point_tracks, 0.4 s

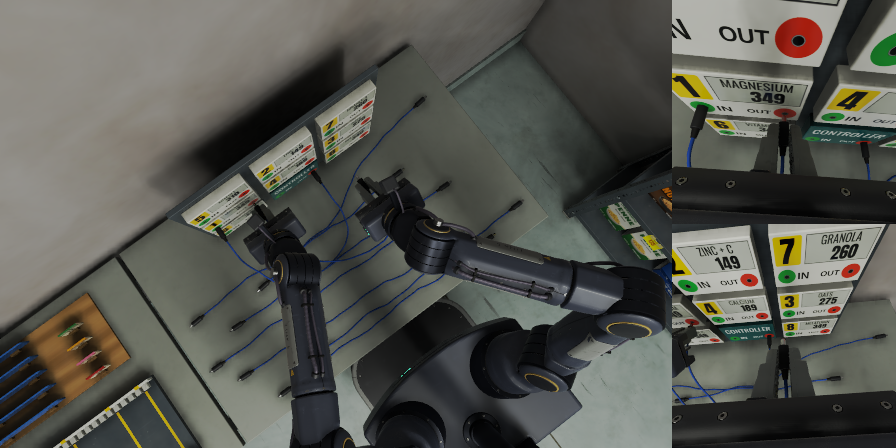R 57 -70 991, -41 -48 78, 80 -59 6, 11. L -158 -22 1097, -40 -48 78, 81 -59 5, 10. Base. Camera 1260, -2 -12 -99
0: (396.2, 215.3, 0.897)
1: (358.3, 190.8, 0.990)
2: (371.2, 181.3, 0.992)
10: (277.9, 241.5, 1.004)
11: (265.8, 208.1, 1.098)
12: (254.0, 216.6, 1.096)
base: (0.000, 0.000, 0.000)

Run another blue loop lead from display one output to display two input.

0: (396.6, 215.8, 0.896)
1: (360.9, 189.5, 0.989)
2: (369.3, 183.3, 0.990)
10: (272.1, 233.6, 1.006)
11: (258.5, 202.4, 1.100)
12: (250.8, 207.9, 1.099)
